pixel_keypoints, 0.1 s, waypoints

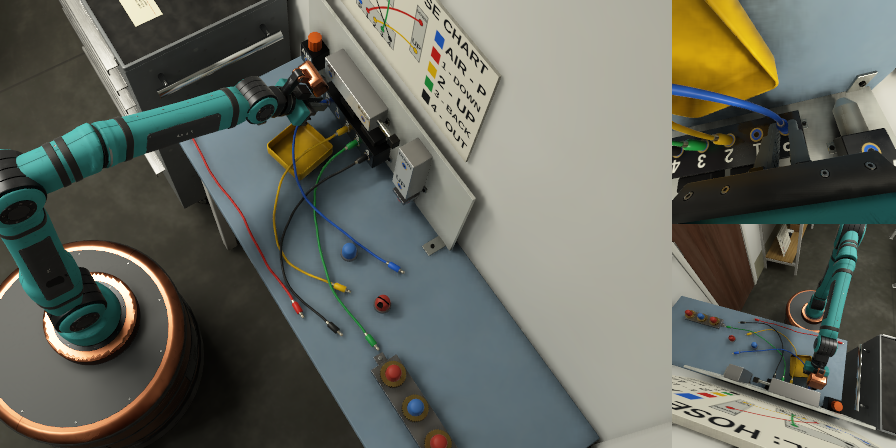R -40 -297 1782, 63 -10 77, -51 -79 32, 13. Camera 1600, 2 -39 -92

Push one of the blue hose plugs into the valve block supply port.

R455313502489320502485311500
